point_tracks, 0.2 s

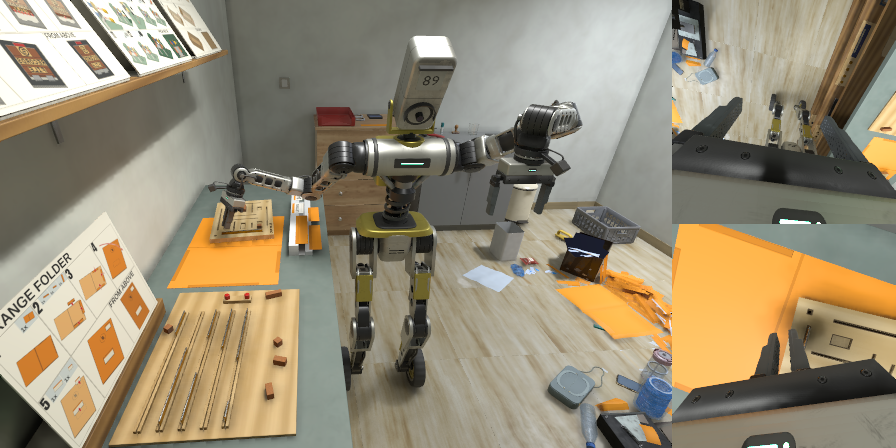R -423 2 1394, -32 92 24, -60 -40 69, 14. L 428 -36 868, -2 88 48, -100 2 -8, 110. Base. Camera 1603, 2 -88 -48
0: (233.1, 194.4, 1.365)
1: (226.9, 225.3, 1.382)
2: (223.4, 221.8, 1.406)
10: (527.2, 159.7, 0.810)
11: (487.4, 208.4, 0.863)
12: (539.5, 207.4, 0.873)
base: (0.000, 0.000, 0.000)

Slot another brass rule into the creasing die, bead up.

0: (232.5, 201.7, 1.312)
1: (227.3, 234.3, 1.324)
2: (222.3, 230.9, 1.345)
10: (527.2, 159.8, 0.810)
11: (487.4, 208.4, 0.863)
12: (539.4, 207.4, 0.873)
